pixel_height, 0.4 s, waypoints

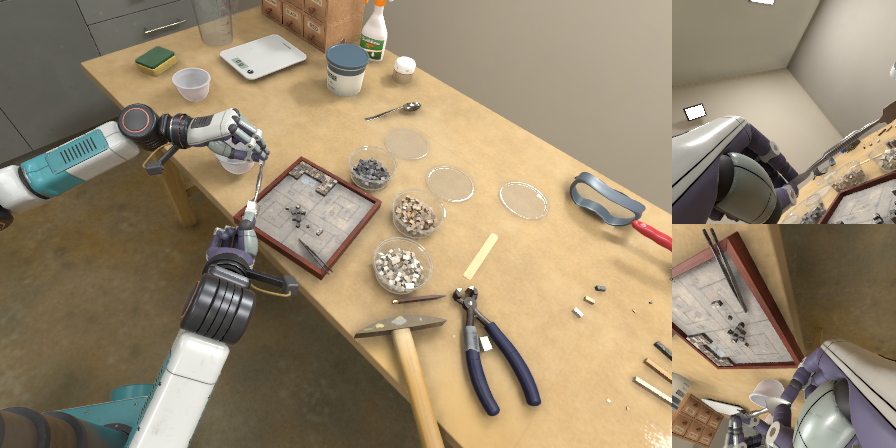R -102 510 387, 5 -17 98, -19 97 18, 0, tips 18 39 104, 20 54 102, 7 33 70, -8 28 65, -17 31 57. L -103 512 528, 81 59 -6, -59 81 -1, 0, tips 15 -44 120, 23 -56 121, 6 -55 123, -8 -28 67, -17 -30 58. Camera 635, 7 81 59, 100 -9 0

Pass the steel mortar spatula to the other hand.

R249211126500500500506t499488499i498512502m500501510r499501507l500501509 L259155123500500500500t501487494i500502500m499512494r500499497l500499499
